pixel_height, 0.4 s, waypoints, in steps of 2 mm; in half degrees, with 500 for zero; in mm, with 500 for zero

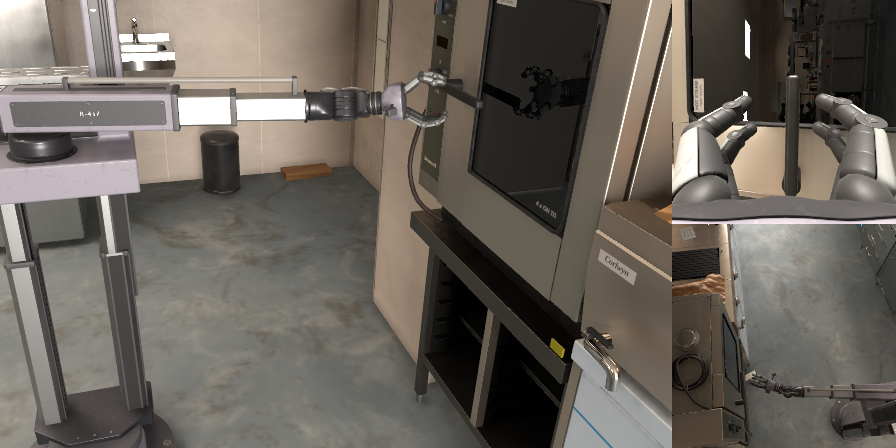R 277 401 1573, 98 -15 -14, 15 99 0, 70, tips 19 -42 147, 18 43 146, -18 43 146, -18 -42 147. Camera 1656, 1 43 90, 100 -3 0

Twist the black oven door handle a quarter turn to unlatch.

R416099627500500500501t500501500i500501500m500500500r500500500
